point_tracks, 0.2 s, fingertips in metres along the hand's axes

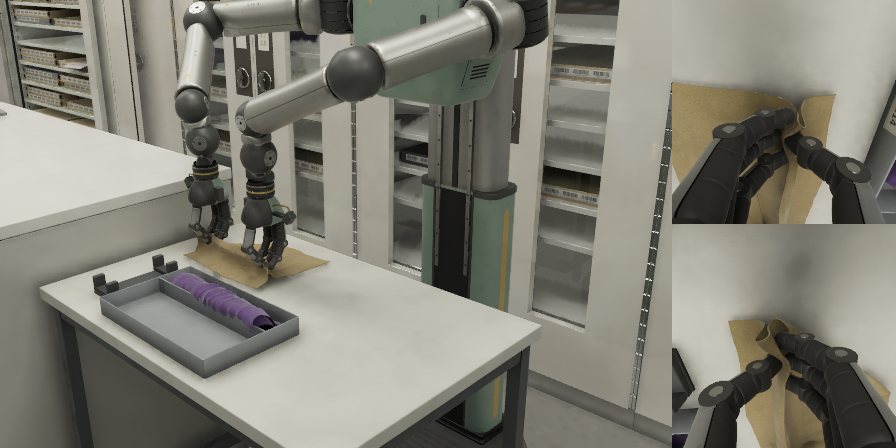R -294 29 1745, 2 94 34, 73 -25 64, 0, tips 0 -10 144, 23 1 144, 0 7 147, -23 2 145. L -155 78 1603, 2 94 35, -72 25 -65, 0, tips 0 10 143, 23 0 145, 0 -8 146, -23 2 146. Base. Camera 662, -2 -94 -34
0: (206.1, 186.9, 1.704)
1: (206.8, 236.5, 1.738)
2: (213.9, 234.3, 1.751)
3 thumb: (0.000, -0.010, 0.144)
4 index: (0.023, 0.001, 0.144)
5 middle: (0.000, 0.007, 0.147)
6 ring: (-0.023, 0.002, 0.145)
10: (260.6, 206.5, 1.561)
11: (259.7, 260.1, 1.596)
12: (267.1, 257.4, 1.609)
13 thumb: (0.000, 0.010, 0.143)
14 index: (0.023, 0.000, 0.145)
15 middle: (0.000, -0.008, 0.146)
16 ring: (-0.023, 0.002, 0.146)
base: (0.000, 0.000, 0.000)

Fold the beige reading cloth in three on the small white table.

0: (206.8, 184.6, 1.704)
1: (207.5, 234.3, 1.739)
2: (214.5, 232.1, 1.751)
3 thumb: (0.000, -0.004, 0.141)
4 index: (0.023, 0.000, 0.144)
5 middle: (0.000, 0.002, 0.144)
6 ring: (-0.023, 0.000, 0.144)
10: (261.6, 203.9, 1.561)
11: (260.9, 257.6, 1.596)
12: (268.1, 255.0, 1.609)
13 thumb: (0.000, 0.006, 0.142)
15 middle: (0.000, -0.004, 0.145)
16 ring: (-0.023, 0.005, 0.145)
